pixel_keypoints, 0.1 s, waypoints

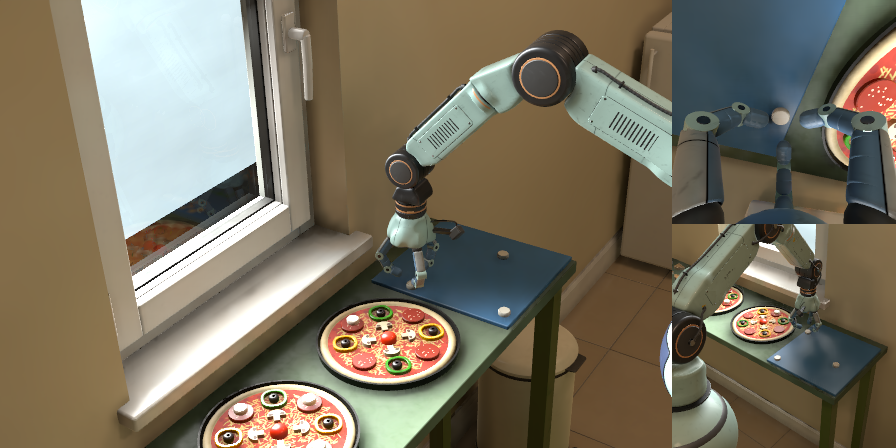R 151 106 1929, 5 87 50, -73 37 -57, 38, tips 0 -27 133, 23 14 133, -23 13 133. Base. Camera 1097, -5 -87 -50

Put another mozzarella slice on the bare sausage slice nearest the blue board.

R574501502585568503563588501t500500500i501500500m498501500 B500500500
